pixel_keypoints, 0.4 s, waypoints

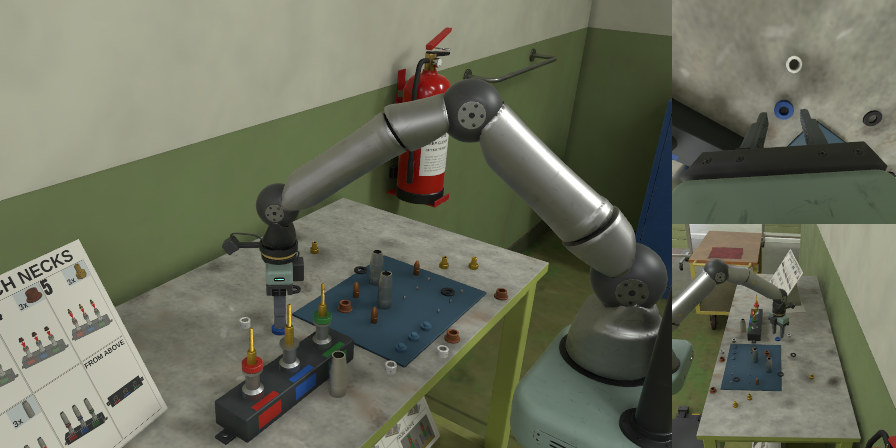R -106 169 1214, -2 91 42, -9 -42 90, 46. Base. Camera 1525, 2 -91 -42

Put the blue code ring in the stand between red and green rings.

R442566509444663509443634508 B500500500
